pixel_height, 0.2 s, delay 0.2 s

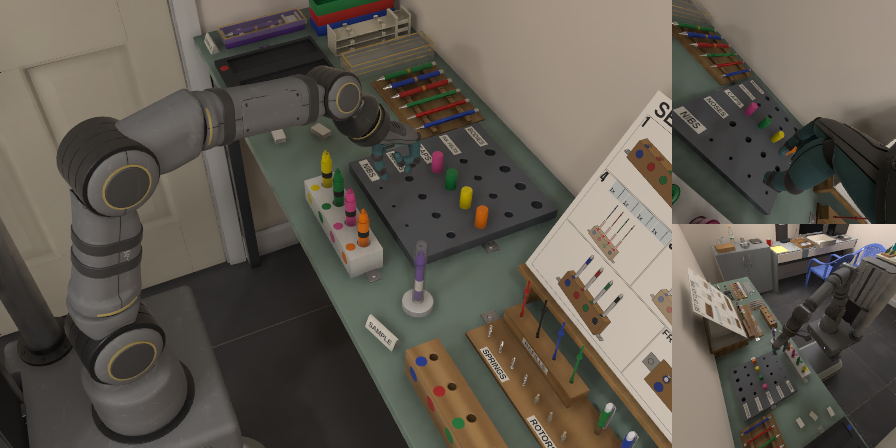R 64 756 834, 0 100 0, 92 0 39, 16, tips 13 20 105, 13 59 105, 6 37 62. Base. Camera 872, -3 72 69, 100 4 0

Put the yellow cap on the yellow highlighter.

R422170103500500500500t500500500i499501501m500500500 B500500500
